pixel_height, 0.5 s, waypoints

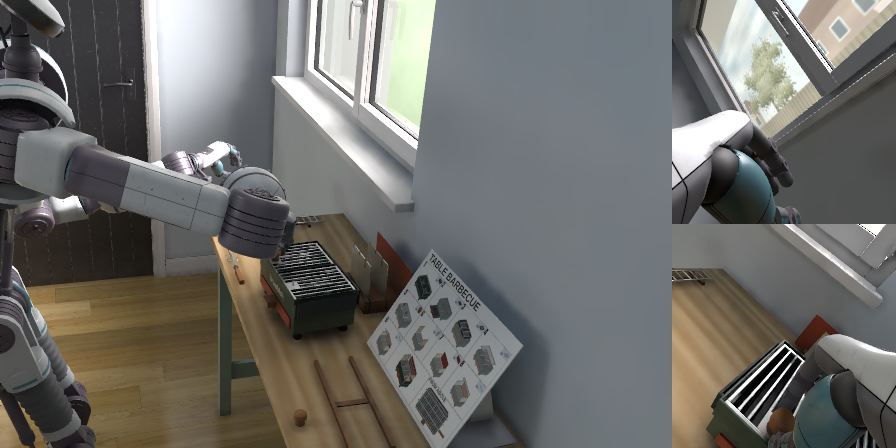R -101 894 1687, 0 100 1, 81 0 59, 12, tips 20 35 153, 24 80 155, 9 56 78. L -291 869 2216, 39 69 61, -36 73 -59, 24, tips 22 -36 153, 30 -80 155, 6 -81 155. Base. Camera 1053, 3 43 90, 100 -7 0

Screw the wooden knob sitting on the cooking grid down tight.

R275250159499499500512t501492500i498510499m500498508 L231168183500502500500t500500499i500500499m500499499 B500500500
